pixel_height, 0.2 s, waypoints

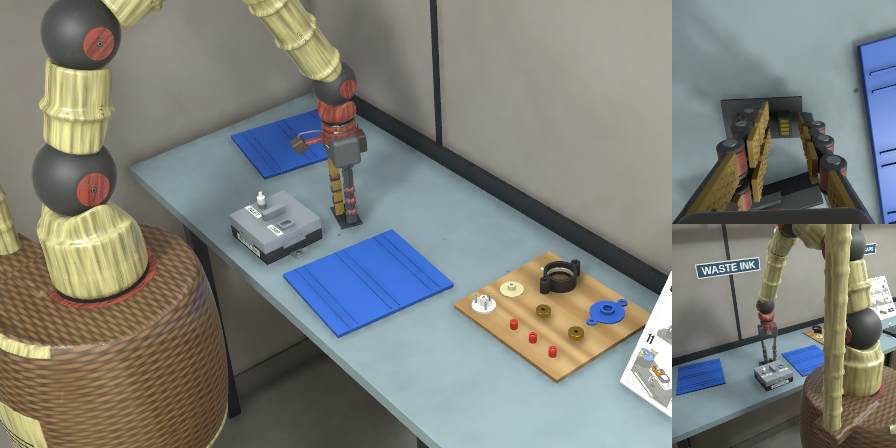R -84 1139 1687, 0 100 0, 28 0 -96, 28. Base. Camera 1171, -5 57 82, 100 9 0

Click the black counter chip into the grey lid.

R347207033500500500480 B500500500
